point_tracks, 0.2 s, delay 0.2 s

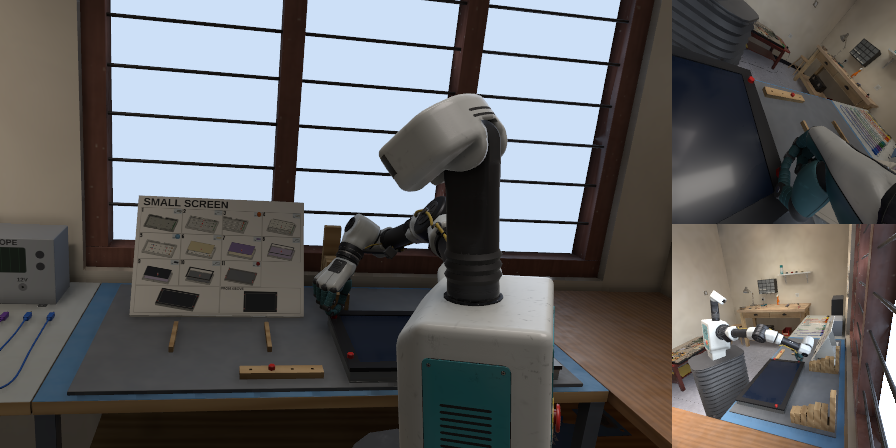R -7 223 1404, -12 97 21, -57 11 -82, 0, tips 17 40 104, 20 50 106, 6 44 66, -10 40 59, -21 40 53. Base. Camera 1433, 8 -96 -25
0: (337.8, 267.9, 1.379)
1: (334.3, 314.5, 1.412)
2: (329.5, 316.5, 1.396)
3: (0.017, 0.040, 0.104)
4: (0.020, 0.050, 0.106)
5: (0.006, 0.044, 0.066)
6: (-0.010, 0.040, 0.059)
7: (-0.021, 0.040, 0.053)
base: (0.000, 0.000, 0.000)

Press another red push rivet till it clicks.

0: (338.2, 267.6, 1.378)
1: (334.9, 314.2, 1.412)
2: (330.1, 316.2, 1.396)
3: (0.020, 0.057, 0.095)
4: (0.023, 0.035, 0.096)
5: (0.006, 0.045, 0.063)
6: (-0.010, 0.041, 0.058)
7: (-0.021, 0.040, 0.051)
